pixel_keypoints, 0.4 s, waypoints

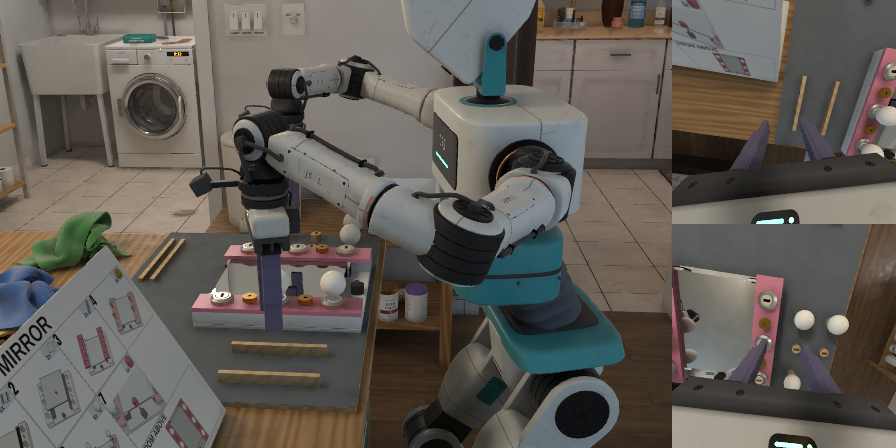R -95 -35 1592, 2 94 35, 11 -34 93, 62. L -93 126 1089, 2 94 35, -20 -34 92, 54. Base. Camera 651, -2 -94 -35

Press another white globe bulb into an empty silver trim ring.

R439385574438471574446454570 L430513500431612500438647500 B500500500
